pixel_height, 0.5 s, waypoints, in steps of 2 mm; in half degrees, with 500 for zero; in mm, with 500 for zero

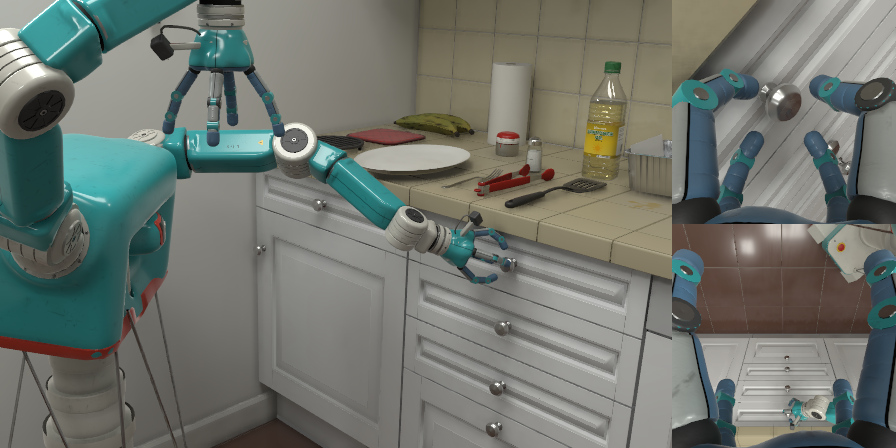R -145 181 1006, 0 100 0, 4 0 100, 126, tips 0 -73 123, 72 0 123, 0 72 123, -72 0 123. L 342 540 1503, 91 37 18, 28 -24 -93, 52, tips 0 33 123, 32 0 123, 0 -32 123, -32 0 123. Camera 1347, 0 30 96, 100 -2 0

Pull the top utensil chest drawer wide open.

R222126583m500500500 L506264399500500500462t500486500i486500500m500514500r515500500
